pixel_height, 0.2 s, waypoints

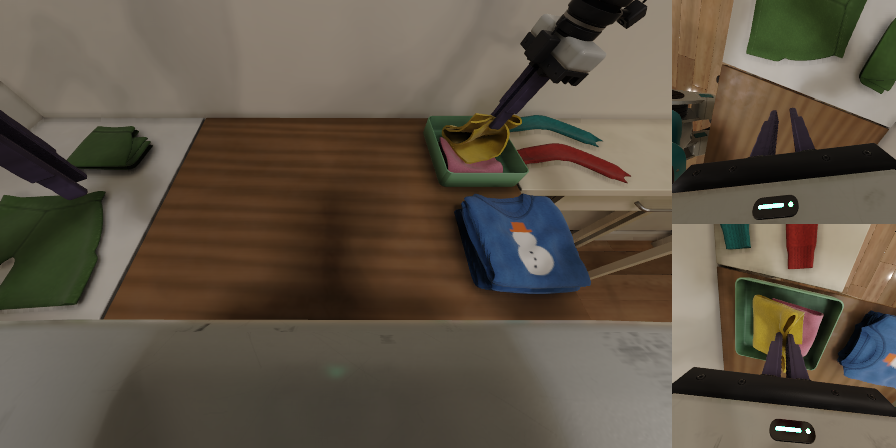R 364 310 467, -14 99 6, 5 6 -100, 8. L -386 245 222, 0 100 4, -49 -4 87, 22. Base. Head 0 58. Camera 423, 0 85 53, 100 0 0

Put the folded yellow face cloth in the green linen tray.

R495122109500500500498 L070181178
